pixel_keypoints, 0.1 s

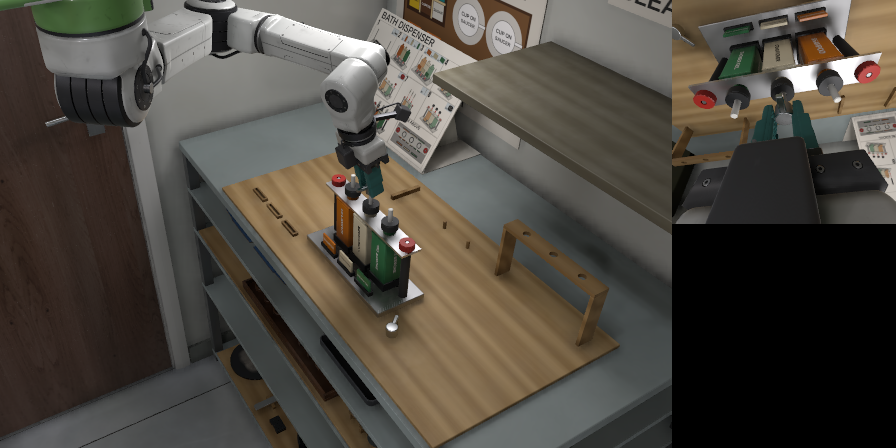R 67 -74 1302, 21 68 70, -53 -53 67, 22. Base. Camera 950, 0 -79 -61

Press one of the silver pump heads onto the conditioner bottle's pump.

R522370501539449503529435499 B500500500
